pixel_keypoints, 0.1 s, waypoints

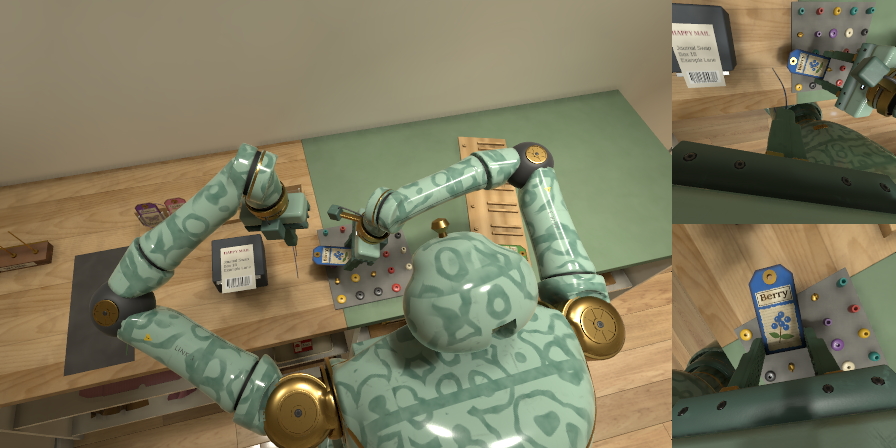R 32 72 959, -32 47 82, 5 -86 51, 49. L -87 29 800, 19 51 84, 98 -6 -19, 0. Base. Camera 964, 2 -51 -86

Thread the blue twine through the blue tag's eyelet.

R522515490501568494503533489 L435470500 B500499500
